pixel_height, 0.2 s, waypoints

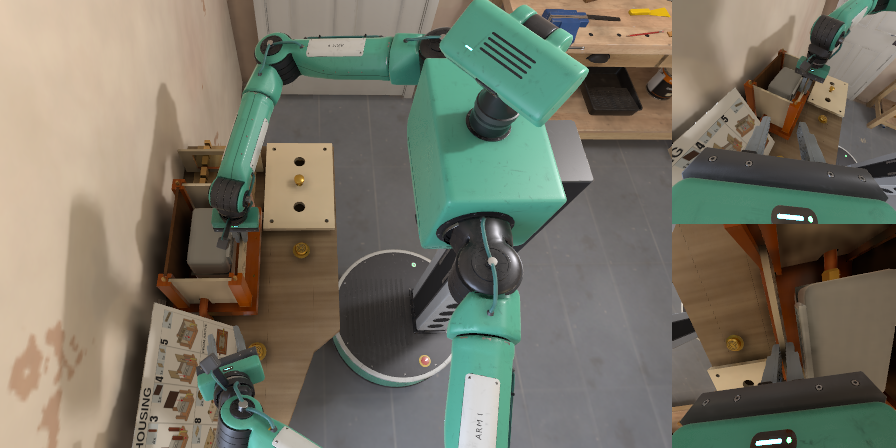R -201 1102 499, 0 100 -5, -100 0 -3, 7. L -181 916 195, -29 53 79, 94 0 35, 40. Base. Camera 1283, 4 90 44, 100 -5 0

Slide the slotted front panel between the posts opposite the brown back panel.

R243243137499500514500 L224336367499500501500 B500500500
